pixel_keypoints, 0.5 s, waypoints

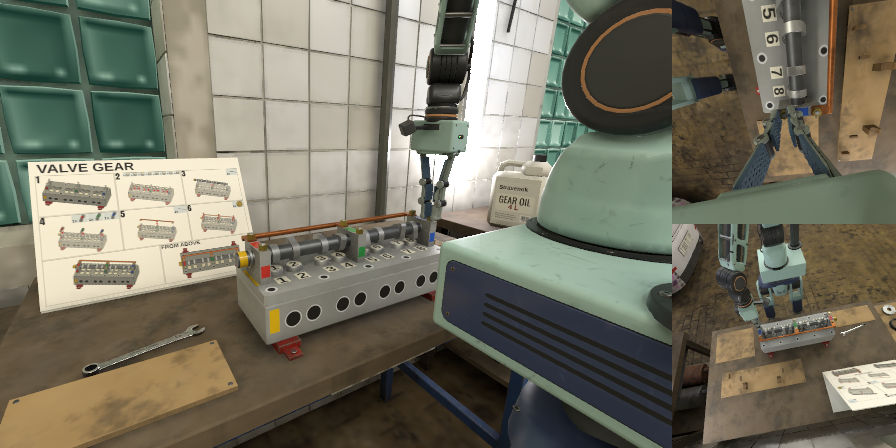R 203 -30 723, -3 96 27, -66 -22 72, 12. Base. Camera 1159, 2 -96 -27

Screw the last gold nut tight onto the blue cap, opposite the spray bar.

R600392500594480503594476495 B500500500
